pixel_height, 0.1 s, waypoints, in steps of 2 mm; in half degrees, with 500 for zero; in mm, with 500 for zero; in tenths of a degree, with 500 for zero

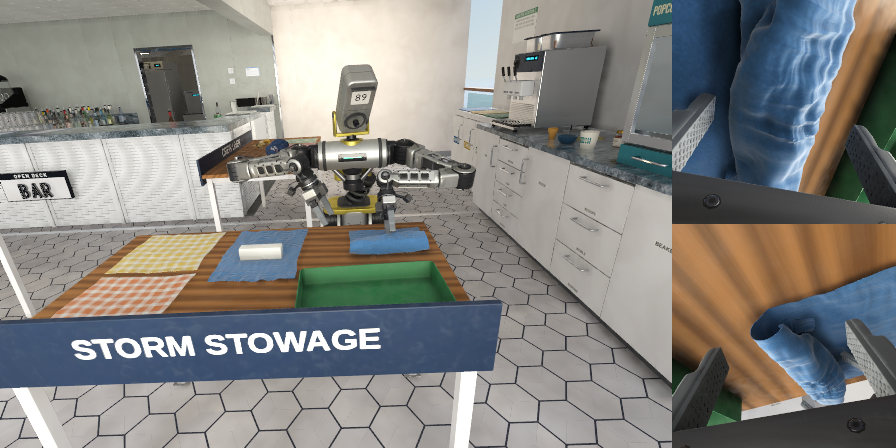R -55 444 1172, 42 91 -7, 18 0 98, 90. L 167 518 1171, 1 78 -62, 1 -62 -78, 100. Base. Camera 1377, -2 38 93, 100 6 0

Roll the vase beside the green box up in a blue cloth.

R327215467500501500500 L390233428524500500500 B499500500
